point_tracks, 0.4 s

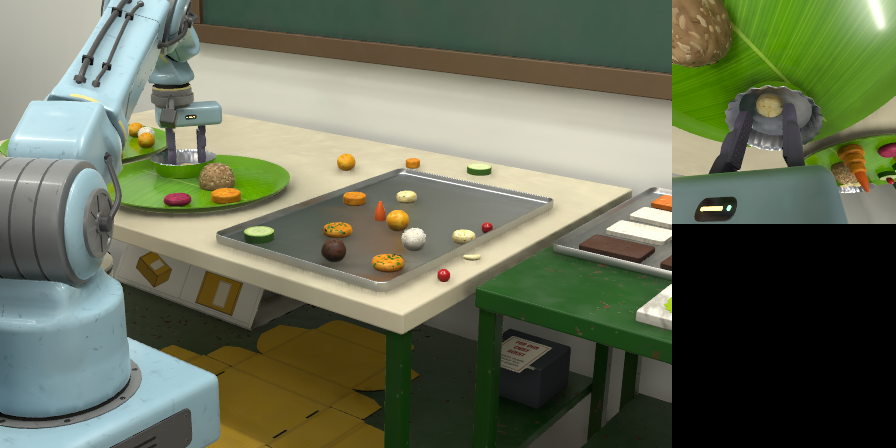R -267 -113 1584, 0 95 32, -95 10 -29, 37. Camera 435, 0 -95 -32
0: (170.7, 84.0, 1.545)
1: (192.0, 154.0, 1.592)
2: (157.9, 156.8, 1.576)

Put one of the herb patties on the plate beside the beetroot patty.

0: (189.3, 67.2, 1.495)
1: (215.6, 140.6, 1.538)
2: (170.7, 142.4, 1.527)
